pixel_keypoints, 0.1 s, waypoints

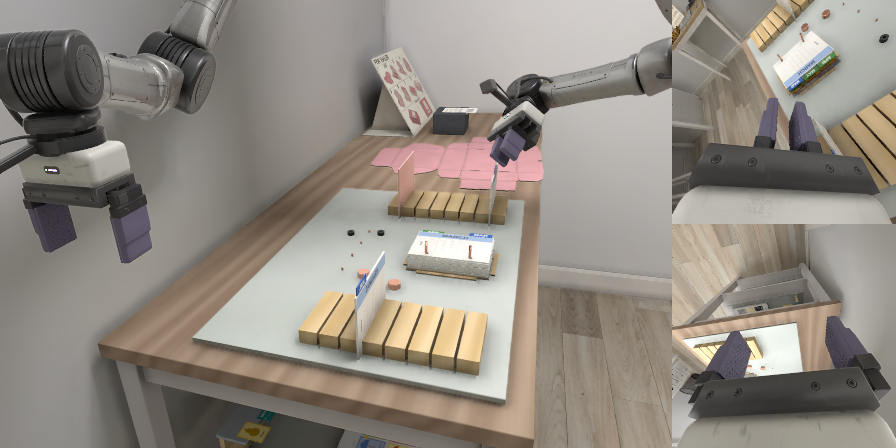R -256 17 544, 6 91 40, -94 -9 34, 94. L 325 -136 985, -45 74 -49, -41 32 85, 18. Base. Camera 1224, -6 -91 -40

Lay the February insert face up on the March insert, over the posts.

R230356500 L678324519658391522672381524 B501500500
